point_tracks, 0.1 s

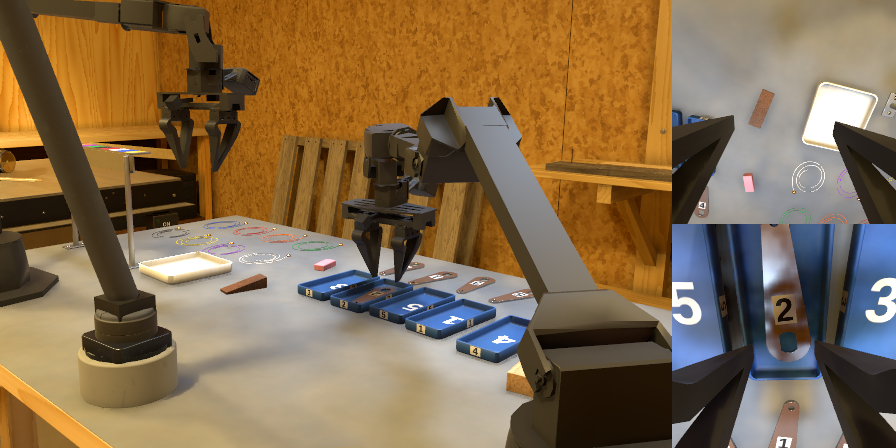R 78 72 1054, 3 97 22, -76 -12 64, 41. L -203 -93 1034, -1 98 18, -81 -12 58, 66. Camera 321, 0 -98 -20
0: (385.2, 192.8, 1.027)
1: (402.7, 273.6, 1.035)
2: (370.6, 267.0, 1.074)
10: (197.6, 79.0, 1.012)
11: (179.7, 159.1, 1.058)
12: (219.8, 162.8, 1.009)

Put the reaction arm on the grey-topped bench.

0: (385.9, 199.3, 1.030)
1: (401.9, 280.2, 1.037)
2: (369.8, 272.9, 1.075)
10: (197.5, 79.0, 1.012)
11: (179.7, 159.1, 1.058)
12: (219.7, 162.8, 1.009)
